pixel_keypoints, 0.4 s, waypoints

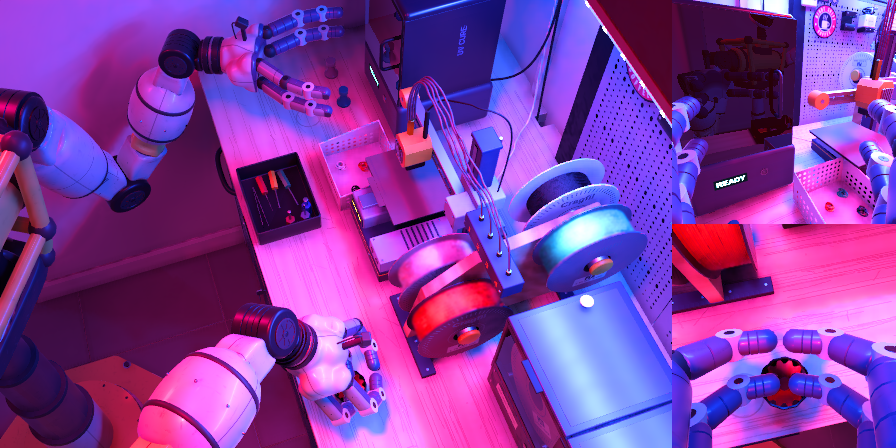R 59 305 1614, 52 39 76, 13 85 -52, 5, tips 29 -19 208, 29 12 208, -29 18 211, -29 -18 211. L -17 -360 1824, 99 7 -11, -12 85 -51, 202, tips 29 117 235, 29 -117 235, -29 -117 235, -29 117 235. Camera 1622, -3 -52 -86

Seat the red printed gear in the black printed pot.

R497709502528725501530739503t500499500i500500500m500493496r500507496 L438252500i500500500m500500500r500500500
